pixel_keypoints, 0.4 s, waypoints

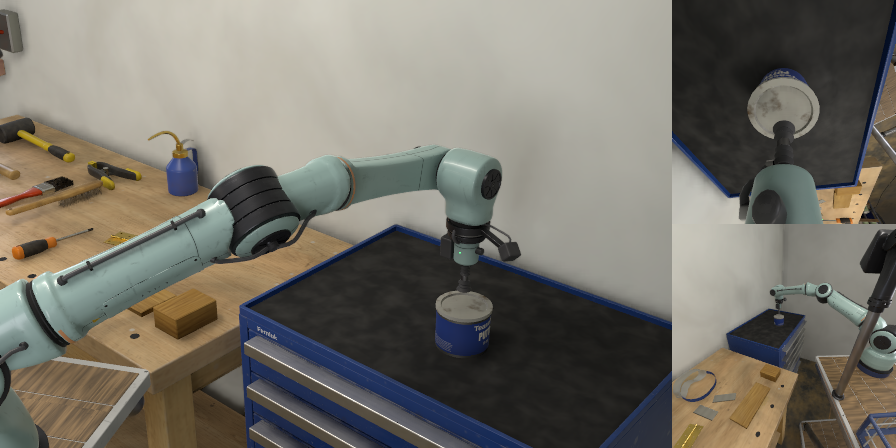R 211 107 1474, 1 90 43, -63 34 -70, 40. Camera 1795, -1 -90 -43

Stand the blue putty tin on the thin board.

R630522508630616498623623517
